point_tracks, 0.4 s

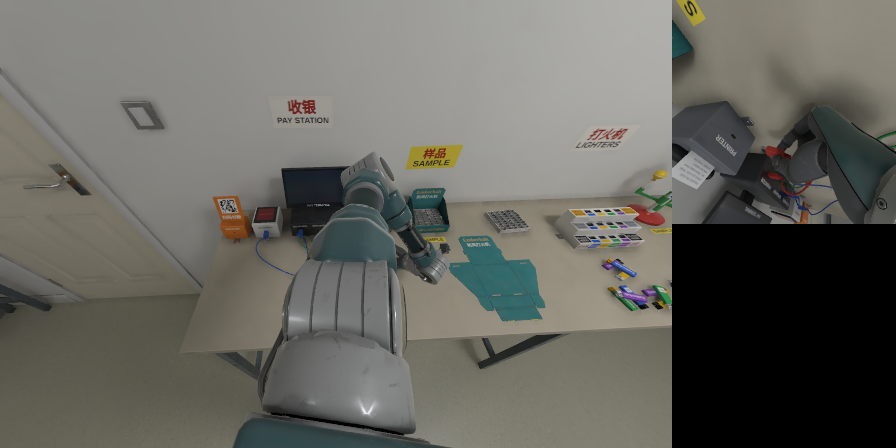R 170 76 827, -58 -57 58, 3 69 72, 0, tips 16 36 124, 16 56 125, 7 45 62, -10 43 56, -22 42 50. Base. Head -83 48. Camera 1544, 0 -67 -74
0: (407.1, 266.4, 0.758)
1: (382.1, 242.2, 0.820)
2: (381.4, 245.6, 0.834)
3: (0.016, 0.036, 0.124)
4: (0.016, 0.056, 0.125)
5: (0.007, 0.045, 0.062)
6: (-0.010, 0.043, 0.056)
7: (-0.022, 0.042, 0.050)
base: (0.000, 0.000, 0.000)
head: (-1.452, 0.829)

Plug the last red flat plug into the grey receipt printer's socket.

0: (408.6, 265.1, 0.766)
1: (382.9, 242.0, 0.827)
2: (382.1, 245.6, 0.841)
3: (0.018, 0.046, 0.121)
4: (0.018, 0.046, 0.122)
5: (0.007, 0.045, 0.063)
